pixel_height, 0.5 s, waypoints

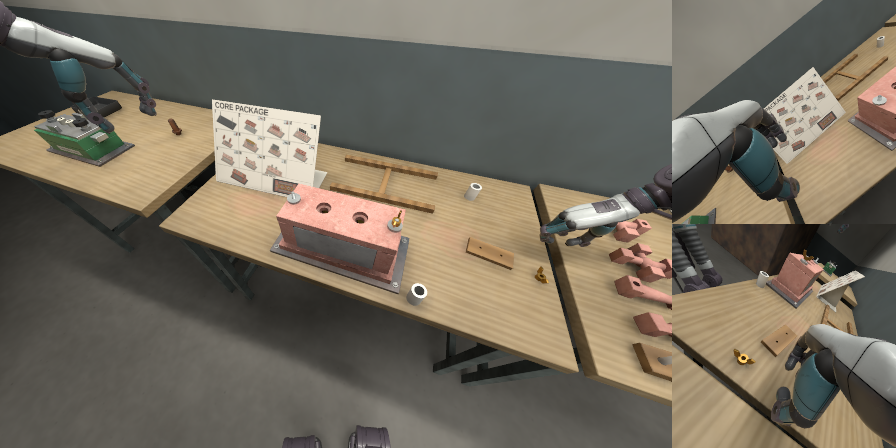R 645 543 369, 0 100 0, -98 0 19, 19, tips 24 30 133, 25 85 135, 9 55 92. L -462 233 498, 1 100 -1, -49 0 -87, 69, tips 21 -13 153, 29 -103 155, 6 -103 155. Base. Head 0 51. Camera 614, 0 78 63, 100 0 0

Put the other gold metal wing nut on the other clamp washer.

R556241071500500500499t500500500i500500500m500500499 L125113382500500501499t500501500i500500500m500500500 B430521503
